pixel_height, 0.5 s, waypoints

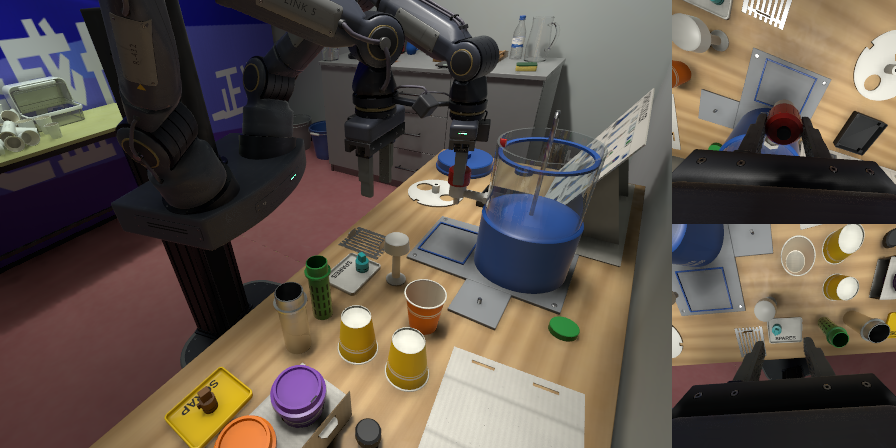R 50 295 570, 0 100 0, -59 0 -80, 50. L 236 355 701, 1 100 -1, 36 1 93, 43. Base. Camera 543, -4 55 83, 100 7 0

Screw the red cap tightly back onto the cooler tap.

R376181248 L458173187502622500490 B500500500
